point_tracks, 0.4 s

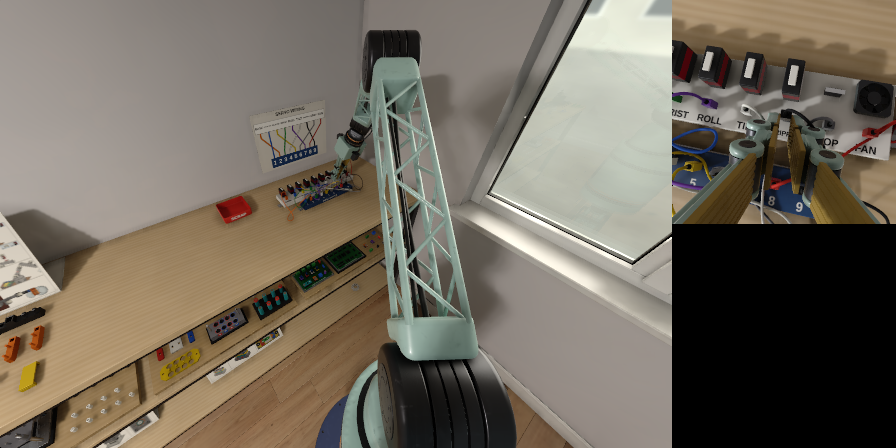R -1 -261 1289, -33 51 79, 76 -35 55, 11. Base. Camera 752, 0 -73 -68
0: (342.9, 158.2, 1.194)
1: (332.7, 175.1, 1.280)
2: (337.0, 173.7, 1.297)
base: (0.000, 0.000, 0.000)

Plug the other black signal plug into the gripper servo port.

0: (342.3, 160.0, 1.196)
1: (333.4, 176.3, 1.288)
2: (336.3, 175.3, 1.299)
